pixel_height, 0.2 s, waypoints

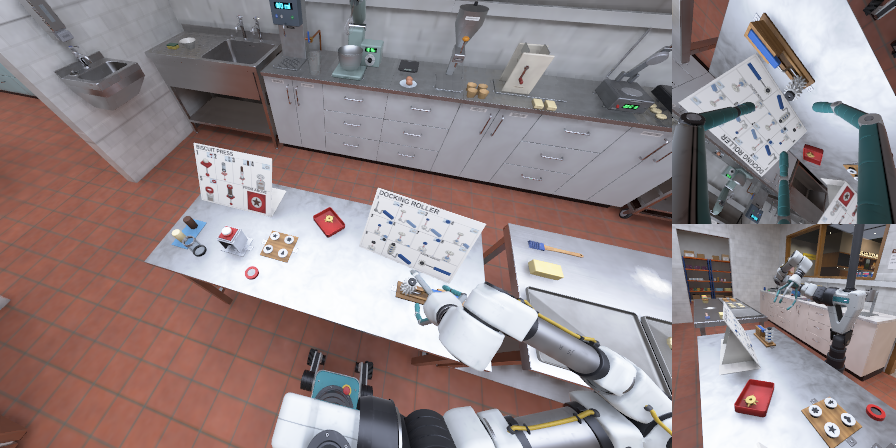R 267 676 213, 13 82 56, -99 17 -2, 100, tips 0 -56 200, 48 28 200, -49 28 200. Camera 951, 0 83 56, 100 1 0

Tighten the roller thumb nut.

done
